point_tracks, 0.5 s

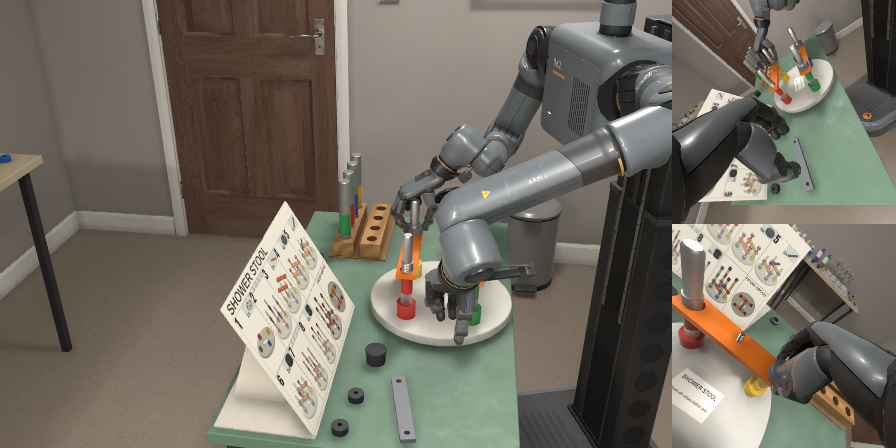R 184 2 1618, 3 89 45, -100 -1 8, 29, tips 16 24 123, 26 69 124, 6 71 124, -14 43 56. L 194 165 1156, 2 89 46, 15 45 -88, 49, tips 17 -14 123, 27 -79 125, 6 -79 125, -13 -40 67. Base. Camera 916, -3 -89 -46
0: (415.7, 176.2, 1.564)
1: (424.9, 223.9, 1.616)
2: (403.6, 223.7, 1.620)
3: (0.016, 0.024, 0.123)
4: (0.026, 0.069, 0.124)
5: (0.006, 0.071, 0.124)
6: (-0.014, 0.043, 0.056)
10: (456.2, 259.9, 1.102)
11: (458.2, 334.7, 1.126)
12: (446.0, 310.8, 1.187)
13: (0.017, -0.014, 0.123)
14: (0.027, -0.079, 0.125)
15: (0.006, -0.079, 0.125)
16: (-0.013, -0.040, 0.067)
base: (0.000, 0.000, 0.000)

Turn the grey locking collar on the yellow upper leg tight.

0: (414.9, 177.2, 1.565)
1: (420.1, 226.2, 1.612)
2: (406.7, 223.0, 1.627)
3: (0.020, 0.050, 0.115)
4: (0.025, 0.058, 0.121)
5: (0.006, 0.059, 0.120)
6: (-0.013, 0.043, 0.056)
10: (455.5, 260.2, 1.102)
11: (457.6, 335.0, 1.126)
12: (445.4, 311.1, 1.187)
14: (0.027, -0.080, 0.125)
